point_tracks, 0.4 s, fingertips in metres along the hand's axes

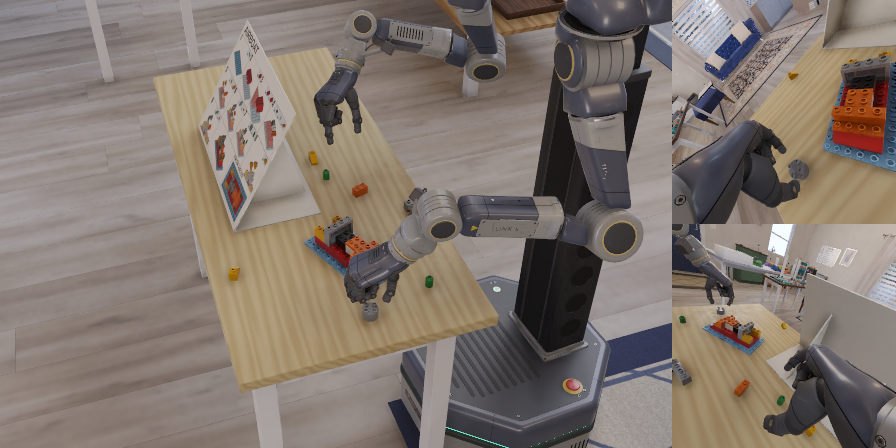R 17 -201 1751, 15 93 34, -69 35 -64, 49, tips 15 3 124, 15 90 125, 6 44 75, -10 40 66, -21 39 60. L 63 133 1458, 3 76 65, 100 -1 -3, 28, tips 15 -17 124, 15 -76 125, 6 -43 74, -10 -40 66, -21 -39 60. Base. Camera 1111, -2 -75 -66
0: (334.6, 78.4, 1.709)
1: (353.2, 127.9, 1.772)
2: (332.1, 136.5, 1.729)
3 thumb: (0.015, 0.003, 0.124)
4 index: (0.015, 0.090, 0.125)
5 middle: (0.006, 0.044, 0.075)
6 ring: (-0.010, 0.040, 0.066)
7 little: (-0.021, 0.039, 0.060)
10: (369.4, 247.2, 1.380)
11: (382.2, 295.2, 1.458)
12: (356.3, 295.3, 1.459)
13 thumb: (0.015, -0.017, 0.124)
14 index: (0.015, -0.076, 0.125)
15 middle: (0.006, -0.043, 0.074)
16 ring: (-0.010, -0.040, 0.066)
17 little: (-0.021, -0.039, 0.060)
base: (0.000, 0.000, 0.000)

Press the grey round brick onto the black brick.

0: (333.4, 77.4, 1.718)
1: (352.5, 126.8, 1.780)
2: (331.3, 135.3, 1.736)
3 thumb: (0.015, 0.003, 0.125)
6 ring: (-0.010, 0.041, 0.067)
10: (369.4, 247.2, 1.380)
11: (382.2, 295.3, 1.457)
12: (356.2, 295.3, 1.459)
13 thumb: (0.014, -0.017, 0.124)
14 index: (0.015, -0.077, 0.125)
15 middle: (0.007, -0.044, 0.074)
17 little: (-0.022, -0.039, 0.059)
